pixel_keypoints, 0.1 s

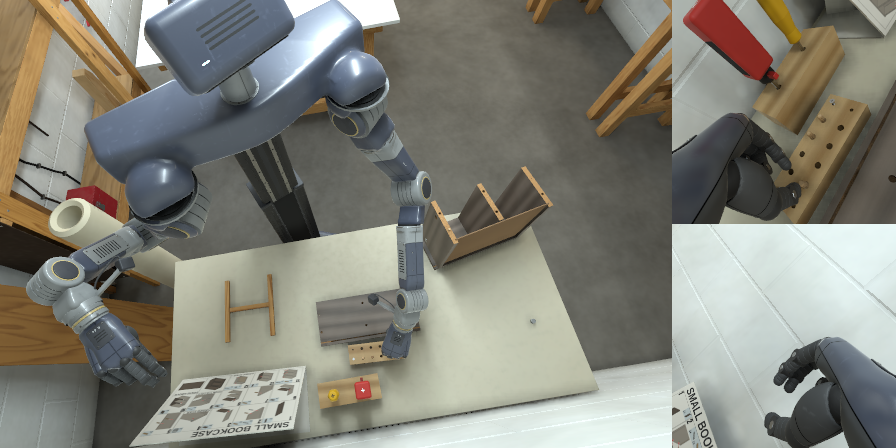R -352 278 674, 34 73 59, 63 29 -72, 30, tips 15 24 124, 23 69 125, 6 69 126, -10 40 66, -21 39 59. L 168 381 1101, 8 39 92, 36 -87 34, 7, tips 15 -31 124, 15 -62 125, 7 -43 74, -10 -40 66, -22 -39 60. Base. Camera 2031, -8 -40 -91

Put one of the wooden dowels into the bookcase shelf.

R274661500315699503322725497t500500500m500500500r500500500l500500499 L554673511554670511550687508t500500500i500500500m500500500r500500500l501500499 B500500500
